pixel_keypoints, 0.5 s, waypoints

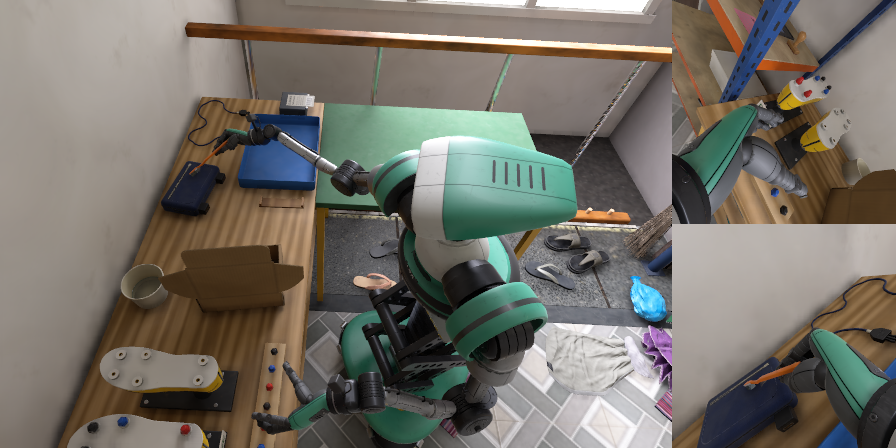R -433 -263 1438, -74 67 -3, -60 -64 48, 0, tips 9 44 123, 17 49 125, 6 45 63, -10 43 56, -22 42 51. L -138 365 868, -78 -26 58, 50 -81 31, 96, tips 15 12 123, 21 -106 124, 4 -106 125, -13 -107 122, -28 -104 102. Base. Camera 1094, 3 -61 -79

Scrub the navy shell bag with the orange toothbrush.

R404356493381392499379388499t507511497i502490496m500500500r500500501l500500500 L477792500 B500500500
